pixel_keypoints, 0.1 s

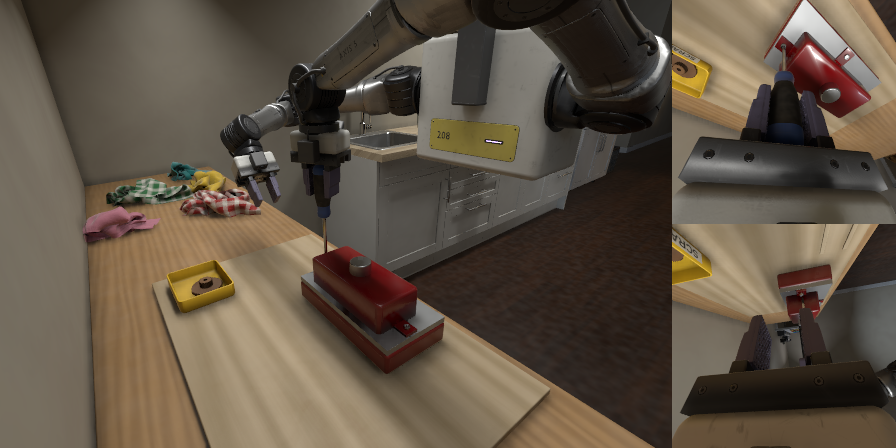R -160 -62 792, 40 89 -21, 82 -25 51, 34. L -25 -66 632, 3 92 40, 87 16 -46, 29. Base. Camera 427, -3 -92 -40

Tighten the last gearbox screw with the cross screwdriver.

R412393500 L482346500491445519481446483 B500500500
